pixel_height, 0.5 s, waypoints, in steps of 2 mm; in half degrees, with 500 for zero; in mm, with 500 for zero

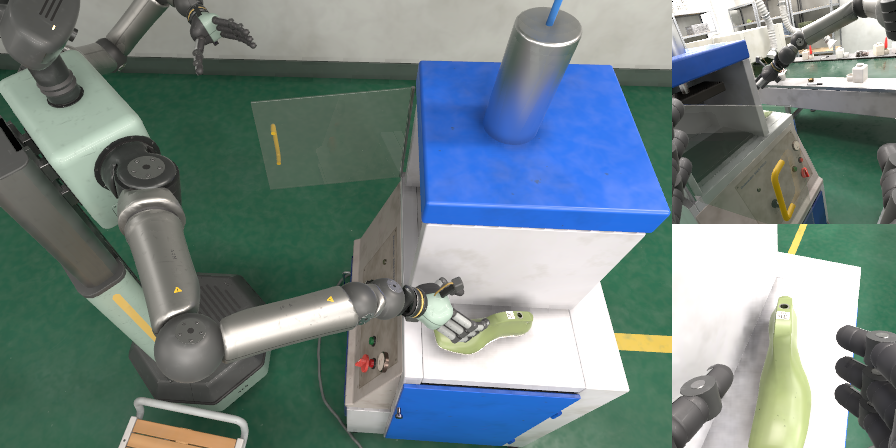R 257 940 405, 80 58 15, 25 -8 -97, 71, tips 0 -45 145, 23 43 147, 0 43 147, -23 43 147. L -301 738 1017, 51 7 -86, -84 27 -47, 126, tips 0 76 145, 23 -74 147, 0 -74 147, -23 -74 147. Camera 1971, -2 83 56, 100 2 0

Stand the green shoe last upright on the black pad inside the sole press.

R477315496512503492501t500499500i500501500m500501500r500501500 L223052616500500500500
